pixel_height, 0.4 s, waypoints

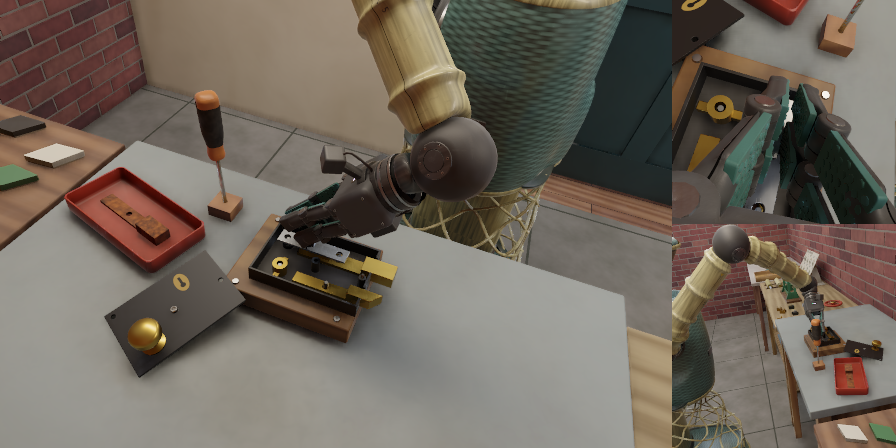R -8 456 457, -66 71 25, 36 0 93, 7. Camera 540, 6 70 71, 100 -8 0

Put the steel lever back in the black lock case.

R302229073500500500494
